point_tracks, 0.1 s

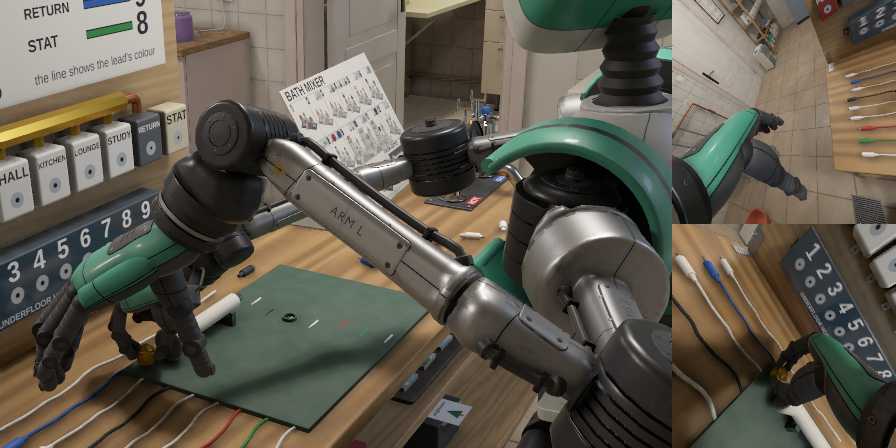R -259 172 1240, -8 84 53, -99 -14 8, 20, tips 16 30 124, 23 65 125, 6 66 124, -10 40 59, -21 39 54. L -168 114 742, 0 93 37, 100 1 -1, 96, tips 15 12 123, 21 -106 124, 4 -106 125, -13 -107 122, -28 -104 102. Base. Camera 648, 0 -93 -36
0: (142.4, 278.0, 1.176)
1: (159.9, 351.2, 1.238)
2: (131.7, 346.7, 1.241)
3: (0.016, 0.030, 0.124)
4: (0.023, 0.065, 0.125)
5: (0.006, 0.066, 0.124)
6: (-0.010, 0.040, 0.059)
7: (-0.021, 0.039, 0.054)
10: (117.8, 226.0, 0.698)
11: (201.1, 362.6, 0.741)
12: (59.8, 361.5, 0.742)
13: (0.015, 0.012, 0.123)
14: (0.021, -0.106, 0.124)
15: (0.004, -0.106, 0.125)
16: (-0.013, -0.107, 0.122)
17: (-0.028, -0.104, 0.102)
base: (0.000, 0.000, 0.000)

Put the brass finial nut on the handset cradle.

0: (140.0, 253.5, 1.163)
1: (152.6, 327.8, 1.226)
2: (134.6, 325.1, 1.228)
3: (0.016, 0.038, 0.122)
4: (0.023, 0.061, 0.124)
5: (0.006, 0.063, 0.124)
6: (-0.010, 0.041, 0.057)
7: (-0.021, 0.039, 0.053)
10: (118.3, 225.8, 0.697)
11: (201.5, 362.4, 0.741)
12: (60.1, 361.3, 0.742)
